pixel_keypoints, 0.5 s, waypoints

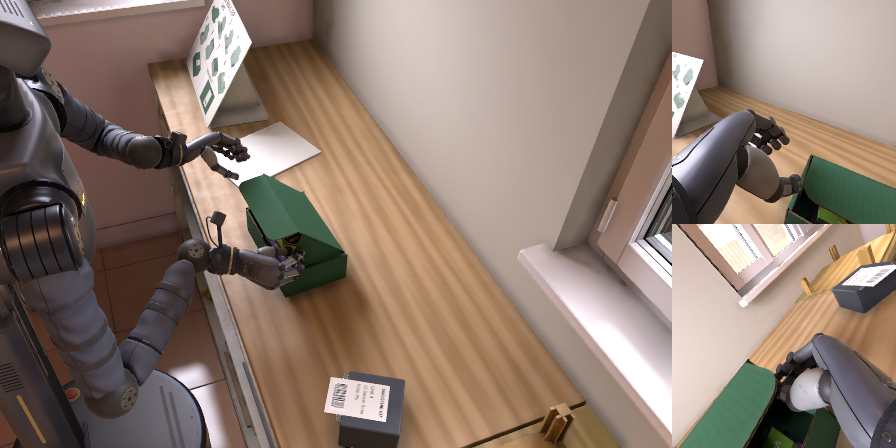R -83 67 1389, 69 -22 69, 68 52 -51, 0, tips 16 38 124, 23 52 125, 3 53 125, -12 51 120, -27 49 110. L -226 -137 1483, 73 53 43, -31 81 -49, 43, tips 15 -18 124, 21 -76 125, 4 -76 125, -12 -76 122, -28 -79 109. Base. Camera 1945, 4 -73 -69

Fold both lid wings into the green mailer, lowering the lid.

R419566501458540502465550500t500515495i497487494m501499499r500500500l499501500 L399367442414441466433418456t500500500i500500500m500500500r500501500l500500500 B500500500
